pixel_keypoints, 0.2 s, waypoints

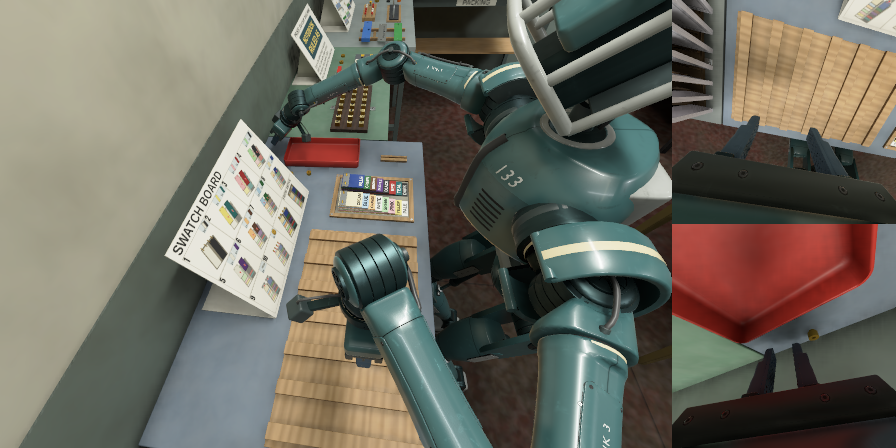R -214 -307 1103, -48 30 82, -45 72 -53, 24. L 46 174 474, 6 61 79, 13 -79 60, 66. Base. Camera 1515, -5 -61 -79

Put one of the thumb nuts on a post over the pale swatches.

R448351486441374488433384488 L530619500 B500500500
